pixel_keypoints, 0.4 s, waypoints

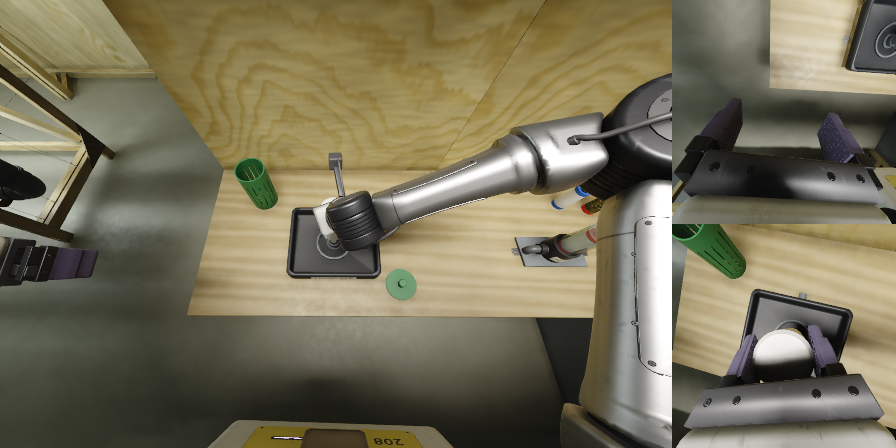R -8 -31 513, -22 -15 96, 93 -35 16, 56. L -404 50 315, 4 19 98, 99 10 -6, 94. Base. Head 2 66. Camera 715, 0 -41 -91

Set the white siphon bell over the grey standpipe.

R508508641483504613509489609 L094545501 B500500500
